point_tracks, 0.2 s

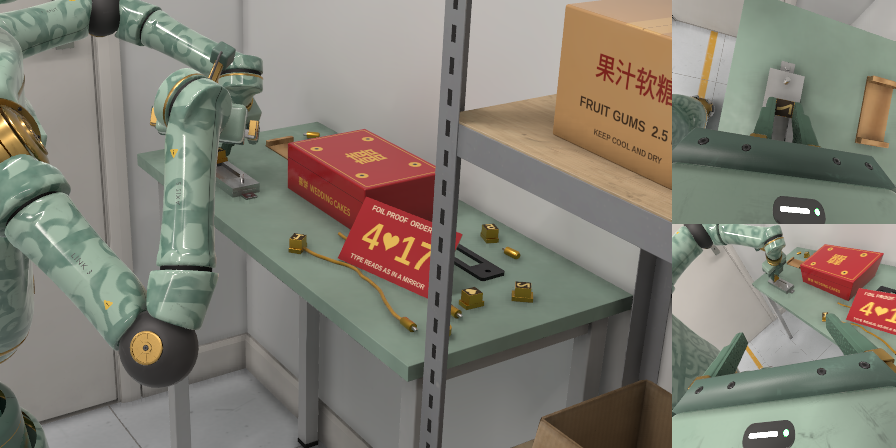R -175 -129 1548, -2 5 100, 99 13 1, 110. L -223 -139 2115, -27 58 77, 85 -23 47, 23. Base. Camera 1581, 2 -91 -40
0: (199.7, 116.6, 1.428)
1: (161.8, 123.6, 1.547)
2: (255.3, 135.5, 1.548)
10: (229.8, 107.4, 2.023)
11: (227.2, 147.0, 2.125)
12: (206.6, 151.5, 2.105)
base: (0.000, 0.000, 0.000)

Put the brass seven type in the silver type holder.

0: (199.5, 116.7, 1.428)
1: (161.7, 123.7, 1.547)
2: (255.2, 135.5, 1.548)
10: (229.4, 111.1, 2.025)
11: (221.4, 151.7, 2.122)
12: (211.9, 153.7, 2.113)
